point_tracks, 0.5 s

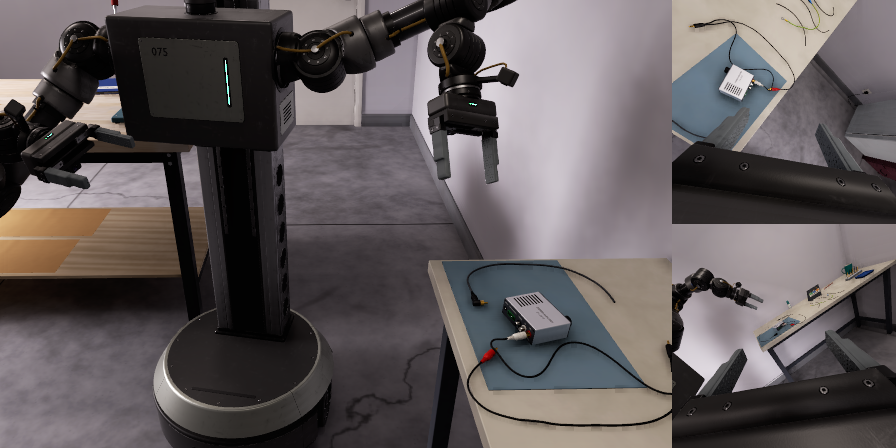R -388 -107 898, 94 23 -26, -35 64 -68, 110. L 211 -81 851, 6 99 -14, -86 -2 -51, 93. Camera 600, 1 -87 -49
0: (47.0, 145.5, 0.928)
1: (127.7, 138.8, 0.942)
2: (77.9, 182.5, 0.853)
10: (460.5, 100.5, 0.868)
11: (440.6, 170.0, 0.822)
12: (492.6, 174.8, 0.880)

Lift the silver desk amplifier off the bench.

0: (46.9, 145.5, 0.928)
1: (127.5, 138.8, 0.942)
2: (77.7, 182.4, 0.853)
10: (497.1, 155.4, 0.886)
11: (478.2, 229.9, 0.860)
12: (531.8, 224.7, 0.900)
